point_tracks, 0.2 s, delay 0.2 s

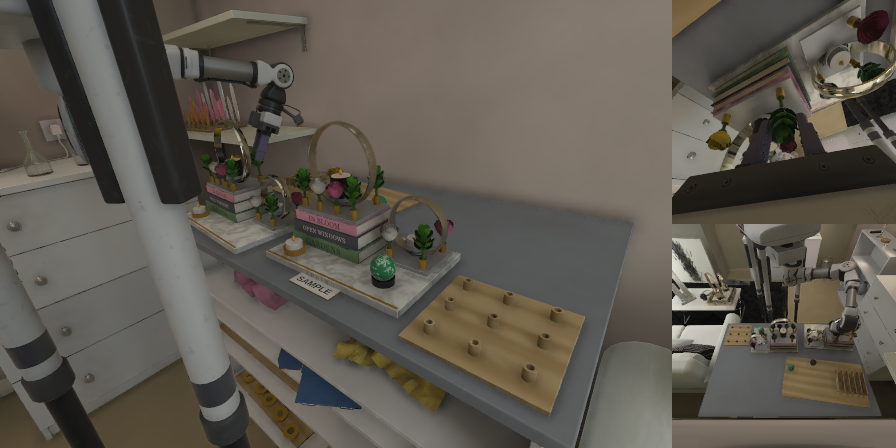R -224 -193 942, -31 93 18, 46 31 -83, 35. Base. Camera 351, -7 -92 -39
0: (267.7, 113.0, 0.920)
1: (253.6, 153.6, 0.964)
2: (258.8, 156.4, 0.919)
base: (0.000, 0.000, 0.000)

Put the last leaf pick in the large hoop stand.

0: (268.5, 116.5, 0.923)
1: (253.7, 156.4, 0.973)
2: (259.9, 160.1, 0.917)
